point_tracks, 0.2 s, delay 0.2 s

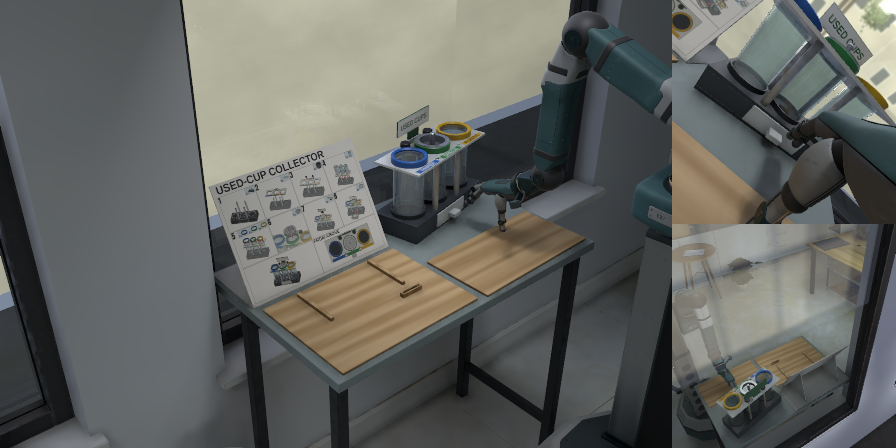R 397 -24 2067, -13 74 66, -63 -58 52, 96, tips 15 -11 123, 21 112 122, 4 109 124. Base. Camera 1077, -3 -87 -50
0: (497.6, 178.5, 1.988)
1: (501.6, 226.5, 2.037)
2: (469.5, 201.5, 2.097)
3: (0.015, -0.011, 0.123)
4: (0.021, 0.112, 0.122)
5: (0.004, 0.109, 0.124)
base: (0.000, 0.000, 0.000)

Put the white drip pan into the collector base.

0: (504.6, 156.4, 1.952)
1: (513.7, 206.6, 1.987)
2: (479.6, 186.0, 2.057)
3: (0.015, -0.012, 0.123)
4: (0.021, 0.105, 0.125)
5: (0.004, 0.107, 0.125)
